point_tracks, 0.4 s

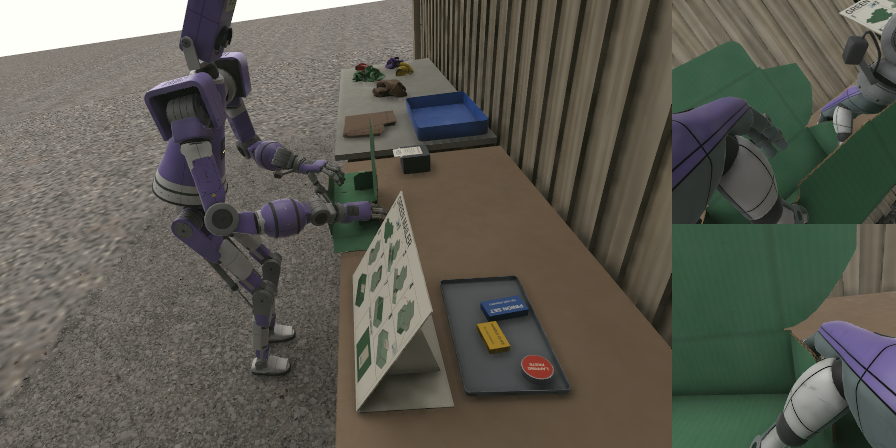R 112 -35 1403, 39 19 90, 91 -19 -36, 96, tips 23 -13 123, 20 96 126, 4 106 125, -13 107 122. L -14 -131 1457, 64 75 15, -62 40 67, 63, tips 13 -11 124, 21 -89 126, 4 -89 125, -12 -90 122. Base. Camera 1532, -13 -84 -53
0: (355.3, 204.9, 1.295)
1: (351.7, 216.3, 1.423)
2: (383.2, 209.6, 1.382)
3: (0.023, -0.013, 0.123)
4: (0.020, 0.096, 0.126)
5: (0.004, 0.106, 0.125)
6: (-0.013, 0.107, 0.122)
10: (309.3, 160.9, 1.439)
11: (324.0, 191.8, 1.485)
12: (338.3, 181.3, 1.429)
13: (0.013, -0.011, 0.124)
14: (0.021, -0.089, 0.126)
15: (0.004, -0.089, 0.125)
16: (-0.012, -0.090, 0.122)
base: (0.000, 0.000, 0.000)

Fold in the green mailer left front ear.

0: (354.1, 208.1, 1.306)
1: (352.9, 220.2, 1.431)
2: (380.8, 213.0, 1.393)
3: (-0.010, -0.007, 0.119)
4: (0.022, 0.092, 0.127)
5: (0.005, 0.106, 0.125)
10: (305.1, 158.6, 1.524)
11: (320.5, 187.9, 1.565)
12: (333.4, 175.9, 1.504)
13: (0.013, -0.006, 0.124)
